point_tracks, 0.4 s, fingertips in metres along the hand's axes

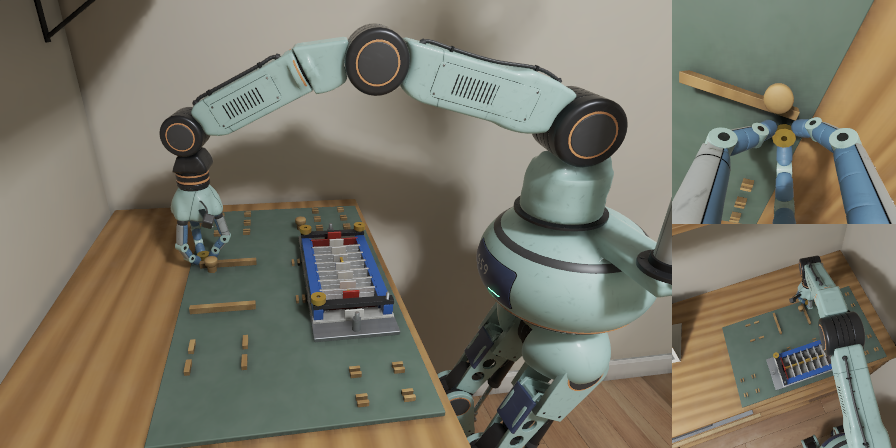R -268 60 883, -2 89 46, -100 -3 1, 19, tips 0 -17 147, 15 9 147, -15 10 146. Base. Camera 1353, 2 -88 -47
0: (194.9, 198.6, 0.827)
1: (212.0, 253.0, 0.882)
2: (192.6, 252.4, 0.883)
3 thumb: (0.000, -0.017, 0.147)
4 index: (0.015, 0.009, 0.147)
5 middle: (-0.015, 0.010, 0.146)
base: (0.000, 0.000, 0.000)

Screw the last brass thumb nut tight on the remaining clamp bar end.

0: (194.2, 187.2, 0.815)
1: (207.7, 242.9, 0.870)
2: (195.8, 242.7, 0.870)
3 thumb: (0.000, -0.007, 0.141)
4 index: (0.002, 0.001, 0.139)
5 middle: (-0.002, 0.002, 0.139)
